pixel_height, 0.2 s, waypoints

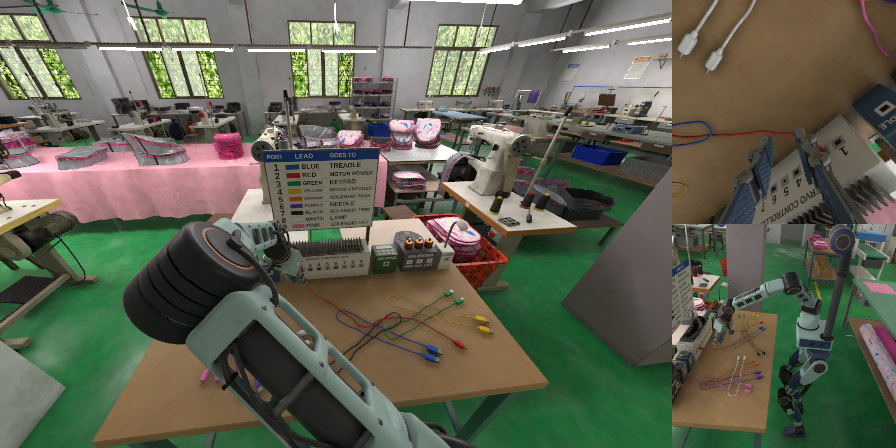R -136 594 565, 14 94 32, -90 -1 43, 30. Base. Head -6 32. Camera 723, 0 53 85, 100 0 0

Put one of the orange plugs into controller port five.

R294299123498575500500 B500500500 E502495
